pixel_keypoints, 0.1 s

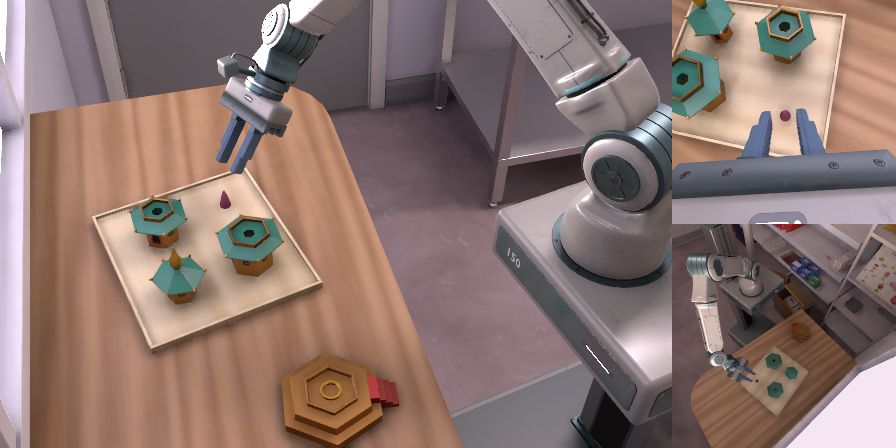R -168 -101 1373, -44 86 26, -68 -51 52, 27. Camera 1805, -1 -71 -70

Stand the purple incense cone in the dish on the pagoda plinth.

R425306498403417500386396500
